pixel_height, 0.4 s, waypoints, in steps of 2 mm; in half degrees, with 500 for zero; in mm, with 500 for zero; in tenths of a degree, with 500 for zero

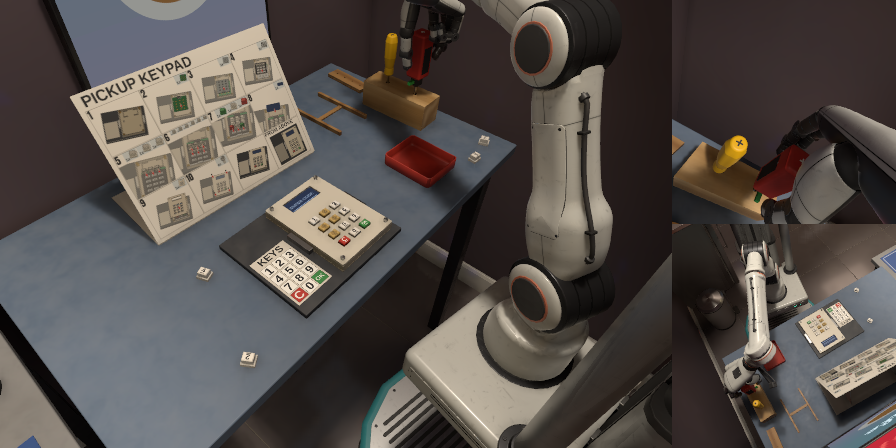R 205 510 1035, 0 100 -3, 73 2 69, 68, tips 21 22 177, 33 110 178, 9 111 178, -14 57 92, -30 56 83. Base. Camera 1542, 1 73 69, 100 -1 0

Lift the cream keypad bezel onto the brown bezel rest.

R420050522500500500501t500500500i500500500m500500500r500500502l500500502 B500500500
